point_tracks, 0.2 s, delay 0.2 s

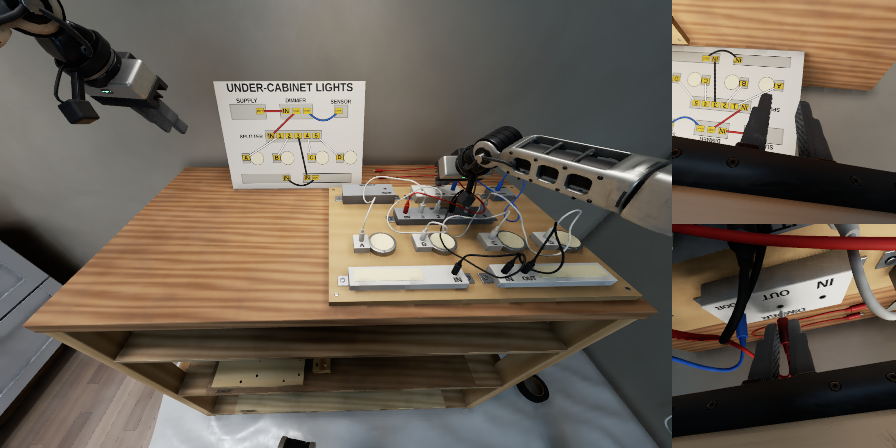R 299 -121 628, -2 11 99, -100 2 -2, 11. L -322 -194 441, 13 24 96, -97 -15 17, 26. Base. Head 8 41. Camera 400, 0 -75 -66
0: (467.5, 164.1, 0.509)
1: (446.9, 179.7, 0.629)
2: (436.1, 179.9, 0.628)
10: (102.7, 69.2, 0.326)
11: (161.6, 123.4, 0.445)
12: (181.3, 125.2, 0.437)
base: (0.000, 0.000, 0.000)
head: (0.148, 0.717)

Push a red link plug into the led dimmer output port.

0: (465.2, 170.0, 0.518)
1: (443.7, 184.0, 0.637)
2: (436.7, 184.1, 0.637)
10: (102.8, 69.1, 0.326)
11: (161.7, 123.3, 0.445)
12: (181.4, 125.1, 0.437)
